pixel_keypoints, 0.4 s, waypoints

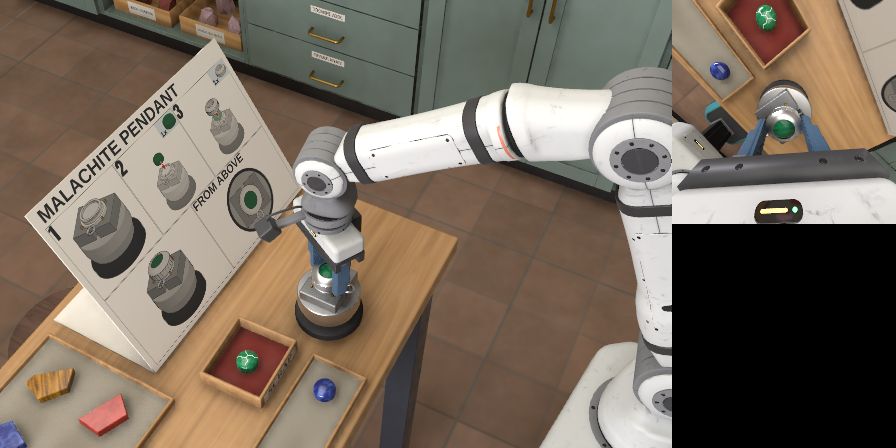R -11 70 1173, 0 65 76, -53 -64 55, 50. Camera 1039, 0 -65 -76

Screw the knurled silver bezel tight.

R491490500490597500494547500
